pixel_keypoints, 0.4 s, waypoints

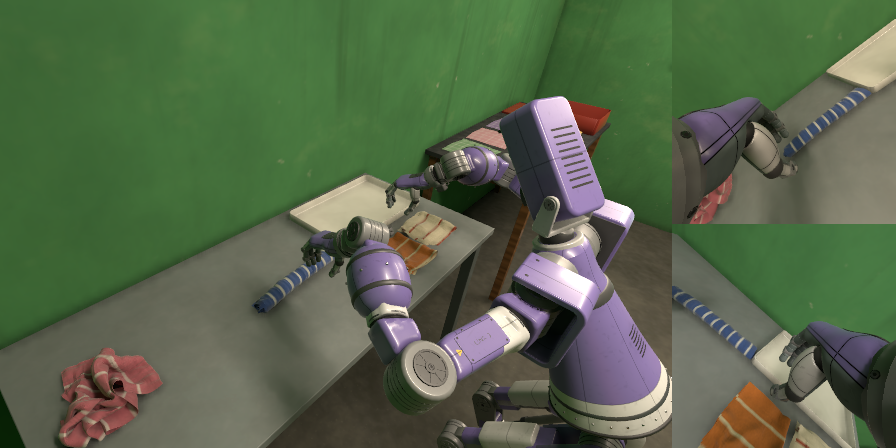R 197 -52 1242, -20 77 61, -86 -44 27, 40, tips 15 20 124, 21 75 125, 4 75 125, -12 75 122. L -29 103 992, -17 74 65, 68 56 -47, 40, tips 15 -19 124, 21 -75 125, 4 -74 125, -13 -75 122. Base. Camera 1702, 5 -83 -56

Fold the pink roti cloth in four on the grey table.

R573426500569479501554469499t500500500i500500500m500501500r500500500 L495508500497573498479548502t500500500i500500500m500500500r500499500 B509538501
